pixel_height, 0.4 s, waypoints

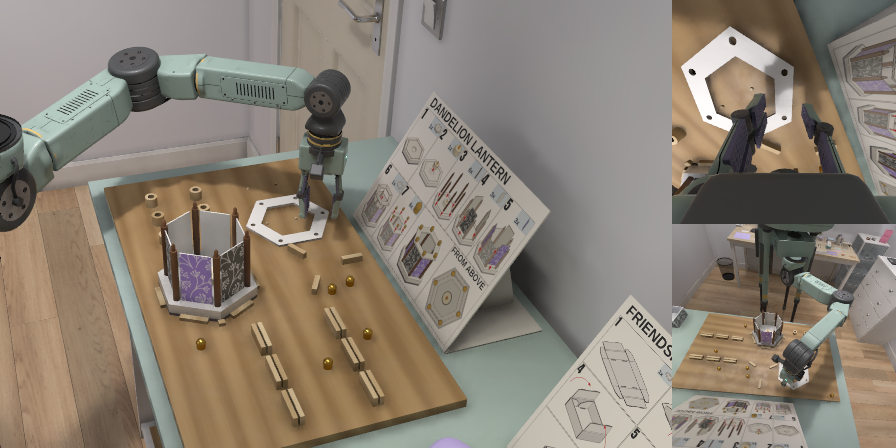R 19 985 1438, -1 100 2, 99 2 -16, 46. Base. Camera 1054, 3 58 81, 100 -5 0

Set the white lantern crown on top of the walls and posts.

R318217037501500499492
